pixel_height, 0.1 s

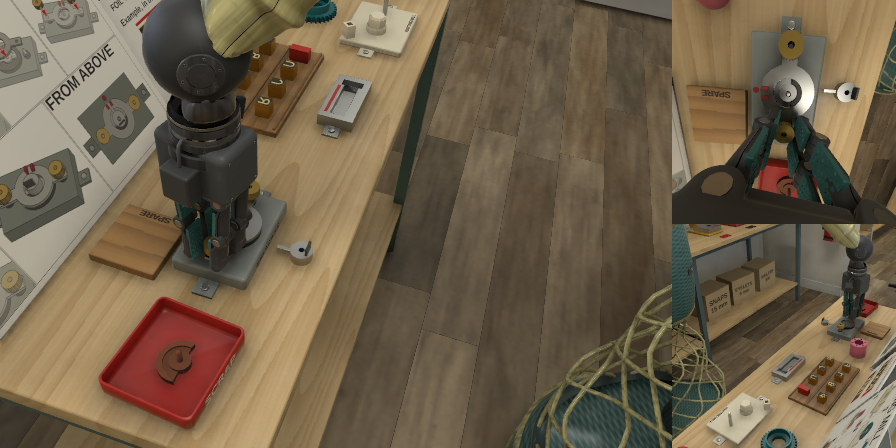R -86 515 453, 0 100 0, 87 0 -50, 21. Camera 567, 6 73 68, 100 -8 0

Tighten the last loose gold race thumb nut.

R214238052501520501479
